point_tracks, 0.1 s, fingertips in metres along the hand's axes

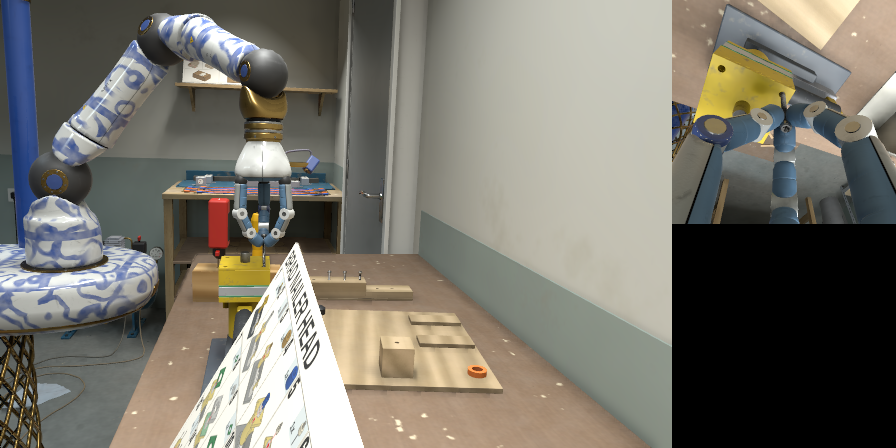R -115 21 863, -2 99 10, 10 10 -99, 3, tips 0 -9 146, 9 6 147, -7 5 147. Base. Camera 400, 3 -98 -18
0: (262.5, 159.4, 0.851)
1: (262.4, 235.3, 0.874)
2: (262.0, 237.1, 0.852)
3 thumb: (0.000, -0.009, 0.146)
4 index: (0.009, 0.006, 0.147)
5 middle: (-0.007, 0.005, 0.147)
base: (0.000, 0.000, 0.000)

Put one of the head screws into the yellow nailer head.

0: (262.4, 162.8, 0.851)
1: (262.4, 238.5, 0.875)
2: (262.0, 240.4, 0.854)
3 thumb: (0.000, -0.009, 0.145)
4 index: (0.008, 0.005, 0.146)
5 middle: (-0.007, 0.004, 0.146)
